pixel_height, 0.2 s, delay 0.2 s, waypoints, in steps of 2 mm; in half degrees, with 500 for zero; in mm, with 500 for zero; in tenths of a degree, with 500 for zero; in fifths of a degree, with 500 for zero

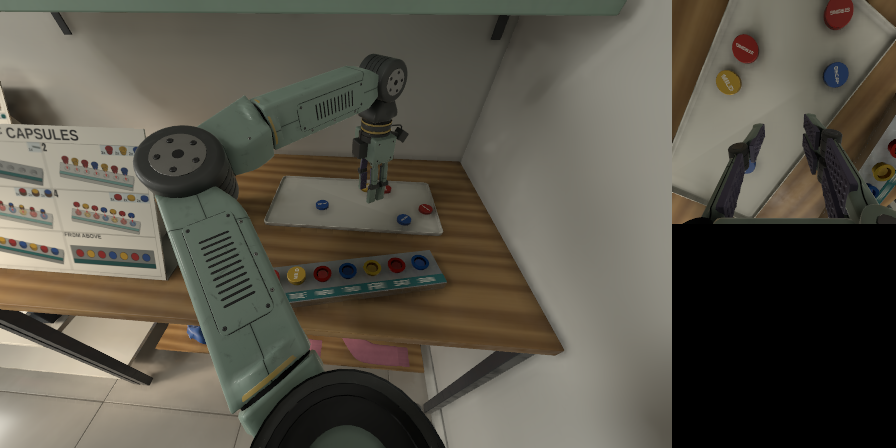R 84 364 500, 0 100 -1, 45 -1 -89, 47. Base. Head 6 45. Camera 1247, 0 70 71, 100 0 0

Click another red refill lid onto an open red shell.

R384174437501487500500 B500500500 E501498
